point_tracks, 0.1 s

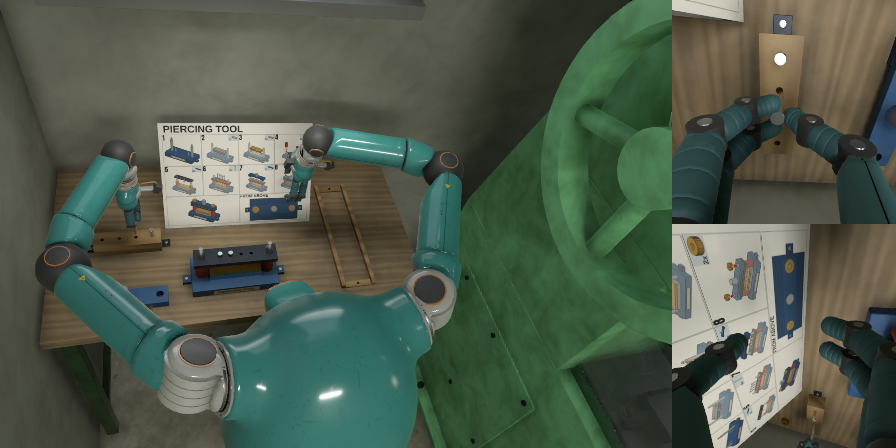R -124 -112 1380, -35 34 87, 15 94 -31, 60, tips 0 -39 145, 12 38 147, -12 38 146. L -523 -9 1313, -17 61 77, 23 79 -57, 1, tips 0 8 145, 12 -11 146, -12 -9 147. Base. Camera 1216, 18 -62 -77
0: (302.2, 162.0, 1.275)
1: (287.2, 168.3, 1.392)
2: (290.9, 195.4, 1.367)
3: (0.000, -0.039, 0.145)
4: (0.012, 0.038, 0.147)
5: (-0.012, 0.038, 0.146)
10: (125.0, 188.7, 1.220)
11: (132.0, 222.7, 1.307)
12: (131.9, 216.4, 1.318)
13: (0.000, 0.008, 0.145)
14: (0.012, -0.011, 0.146)
15: (-0.012, -0.009, 0.147)
base: (0.000, 0.000, 0.000)

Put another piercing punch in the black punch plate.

0: (302.3, 162.0, 1.275)
1: (287.2, 168.2, 1.392)
2: (291.0, 195.6, 1.367)
3: (0.000, -0.040, 0.145)
4: (0.012, 0.039, 0.147)
5: (-0.012, 0.039, 0.146)
10: (133.6, 182.6, 1.197)
11: (140.1, 217.7, 1.284)
12: (140.0, 211.4, 1.295)
13: (0.000, 0.004, 0.144)
14: (0.012, -0.008, 0.146)
15: (-0.012, -0.006, 0.146)
